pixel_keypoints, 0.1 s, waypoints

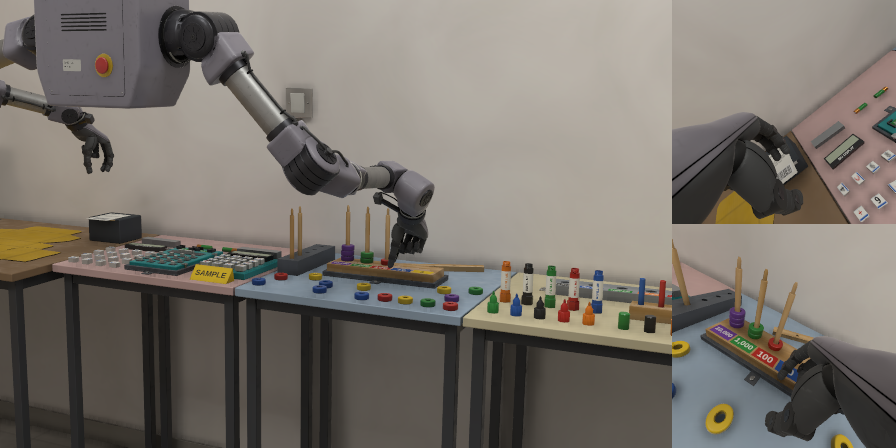R 144 89 2192, -29 94 21, 31 -11 94, 28, tips 15 17 124, 23 76 125, 5 44 74, -11 40 66, -27 38 59. L -685 -161 2572, -1 99 17, -47 14 -87, 48, tips 15 -15 124, 23 -78 125, 5 -78 125, -11 -40 66, -27 -38 59. Base. Camera 526, 1 -99 -17

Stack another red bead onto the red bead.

R568495473553569469552564467t499501500i500500500m500500499r500500499l500500500 L261353500255417501270414499t500500500m500500500r500500500l500500500 B500500501
